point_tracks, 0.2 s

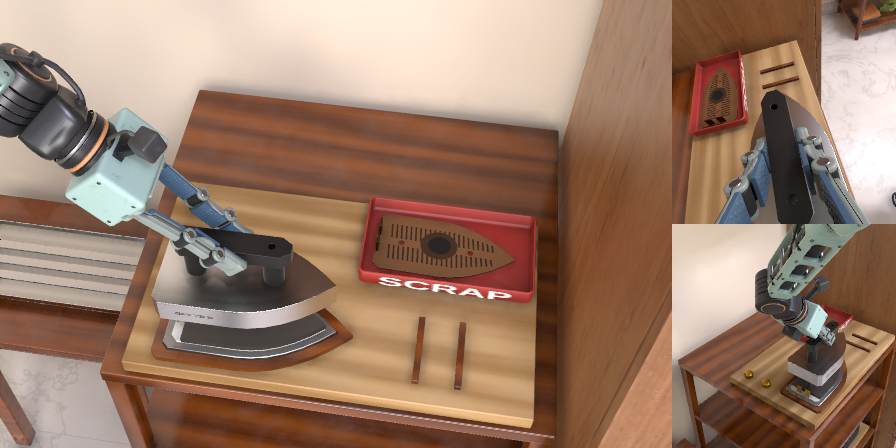R -117 23 1008, 68 53 51, -15 78 -61, 27. Base. Camera 1751, 1 -62 -79
0: (142.2, 183.5, 0.947)
1: (233.0, 227.3, 1.022)
2: (223.5, 261.4, 0.993)
base: (0.000, 0.000, 0.000)

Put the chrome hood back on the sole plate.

0: (144.2, 195.1, 0.962)
1: (232.3, 242.1, 1.033)
2: (225.6, 266.2, 1.013)
